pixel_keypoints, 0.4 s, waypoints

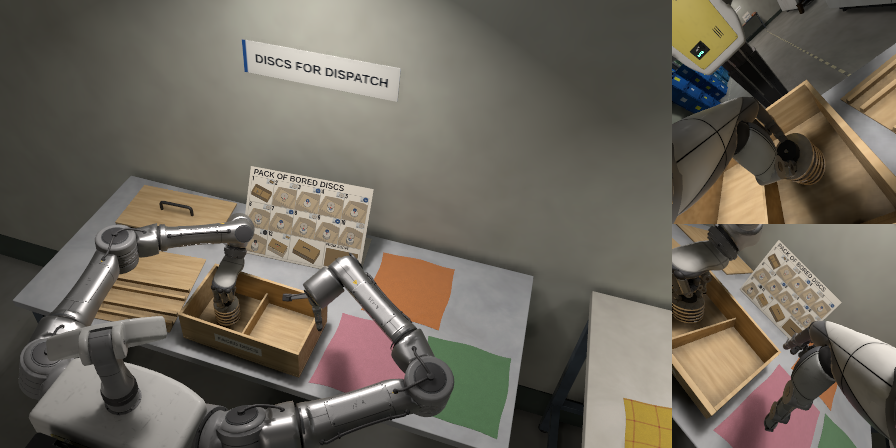R -49 227 1676, -2 73 68, 3 -68 73, 104, tips 9 -10 133, 25 112 135, 6 113 135, -11 113 131. L -331 225 1857, -2 74 68, 32 -64 70, 18, tips 15 -26 134, 17 -72 136, 7 -48 68, -11 -47 60. Base. Camera 1539, 2 -73 -68

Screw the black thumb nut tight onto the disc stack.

R481579500 L386570500392607497387614503t500471490i506535485m500500500r500500500 B500500500
